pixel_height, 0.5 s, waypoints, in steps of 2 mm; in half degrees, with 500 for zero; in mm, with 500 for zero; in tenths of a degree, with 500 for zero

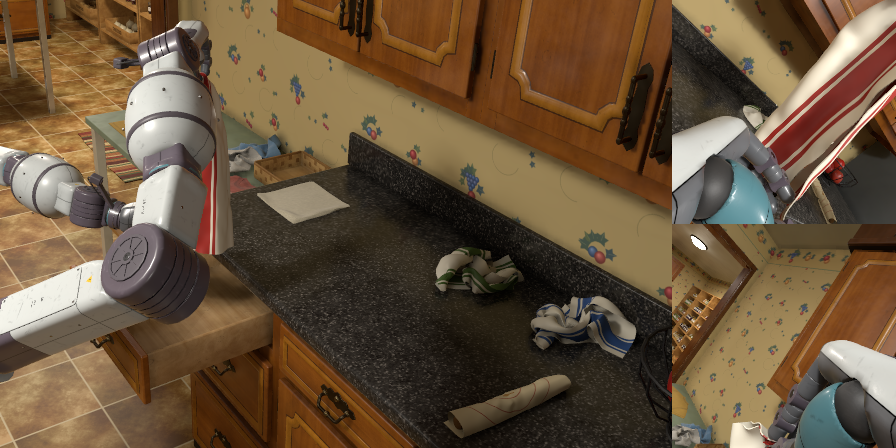R -254 503 1565, 9 76 64, 10 -65 76, 0, tips 19 43 153, 30 60 154, 7 61 154. L -290 870 1507, 60 15 -79, -80 0 -61, 18, tips 21 -39 153, 29 -77 154, 6 -77 154. Base. Camera 1957, 3 47 88, 100 -6 0

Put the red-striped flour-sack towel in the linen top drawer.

R196069727500500500501t506532487i498479490m500491494 L182240543500500500499t500499499i500500500m500500500 B500500500
